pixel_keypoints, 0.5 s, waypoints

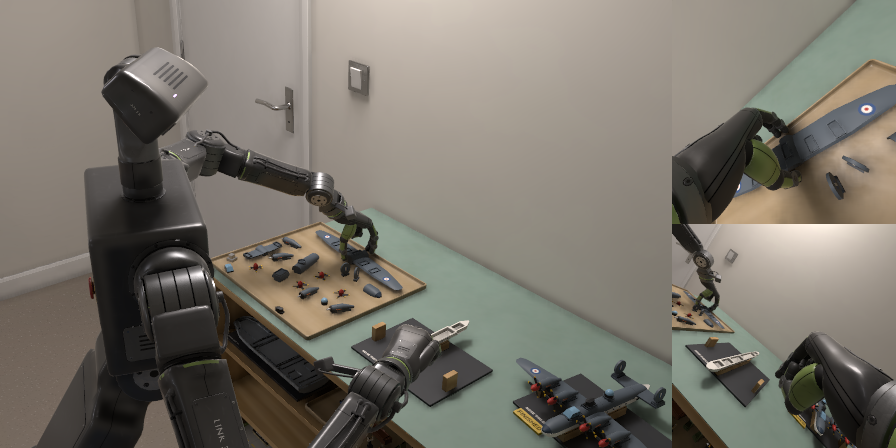R 135 238 1334, 28 42 86, 36 -88 31, 0, tips 21 44 80, 18 47 124, 6 44 74, -10 40 66, -22 38 59. L 55 71 1947, -1 89 45, -83 24 -50, 64, tips 15 -8 124, 24 -86 126, 6 -86 125, -10 -40 66, -21 -39 59. Base. Camera 969, 1 -89 -45

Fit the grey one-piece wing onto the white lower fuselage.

R561671500t500500500i500501501m500500501r500500500l500500500 L521479501508547502532536500t500495500i499504500m500505500r500500499l500500500 B500500500
